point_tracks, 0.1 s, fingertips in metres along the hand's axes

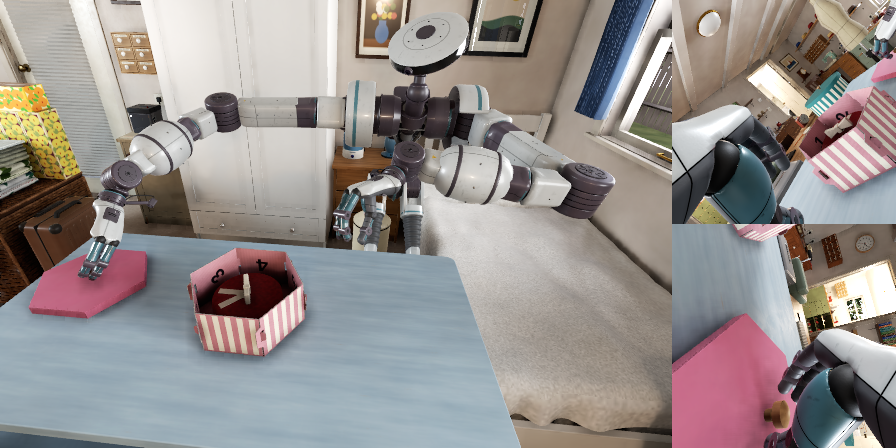R -639 110 869, -50 86 9, 49 36 -79, 50, tips 21 23 153, 30 93 154, 6 93 154. L 42 25 806, -24 97 -3, 68 19 71, 50, tips 21 -23 153, 30 -93 155, 5 -93 154. Camera 1461, 2 -86 -52
0: (111.5, 225.6, 0.859)
1: (92.4, 259.0, 0.897)
2: (90.0, 271.4, 0.841)
3 thumb: (0.021, 0.023, 0.153)
4 index: (0.030, 0.093, 0.154)
5 middle: (0.006, 0.093, 0.154)
10: (363.9, 185.6, 0.809)
11: (361.0, 235.7, 0.831)
12: (342.6, 230.9, 0.781)
13 thumb: (0.021, -0.023, 0.153)
14 index: (0.030, -0.093, 0.155)
15 middle: (0.005, -0.093, 0.154)

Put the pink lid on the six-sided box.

0: (111.3, 225.7, 0.859)
1: (92.2, 259.1, 0.897)
2: (89.8, 271.5, 0.842)
10: (373.1, 184.3, 0.816)
11: (369.0, 233.9, 0.838)
12: (352.2, 228.9, 0.786)
14 index: (0.030, -0.094, 0.155)
15 middle: (0.005, -0.094, 0.154)
